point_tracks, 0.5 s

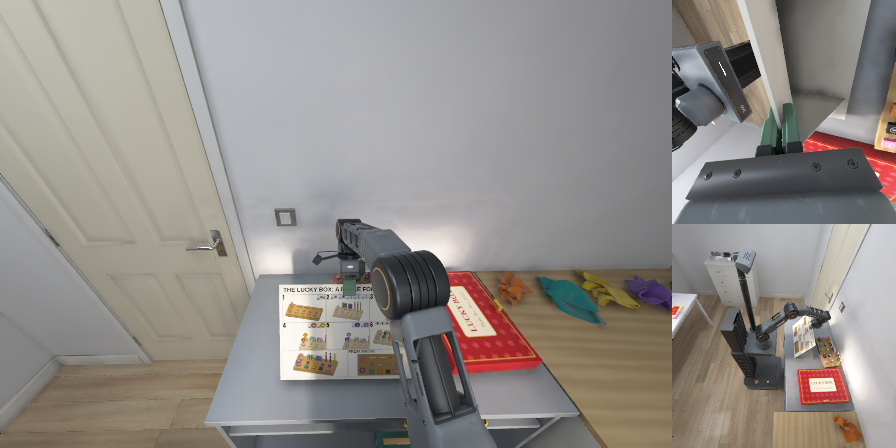R 41 206 689, 1 100 4, -1 -4 100, 3. Base. Camera 808, 0 -85 -53
0: (348.0, 251.3, 0.684)
1: (348.5, 291.3, 0.678)
2: (347.9, 288.8, 0.700)
base: (0.000, 0.000, 0.000)

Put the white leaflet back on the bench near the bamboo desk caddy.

0: (371.1, 249.3, 0.716)
1: (371.8, 287.5, 0.709)
2: (370.6, 285.2, 0.732)
